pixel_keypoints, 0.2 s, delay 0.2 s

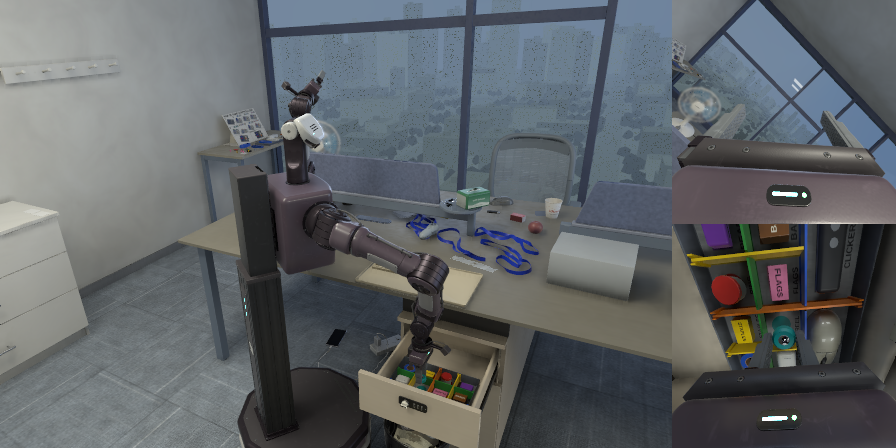R 296 530 1613, 5 92 38, -50 35 -79, 33. L -91 -564 1865, 19 -64 74, 63 -50 -59, 110. Base. Camera 1179, -5 -92 -38

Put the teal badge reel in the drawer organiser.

R584689505586725502582736507 L469309500486273500467306500
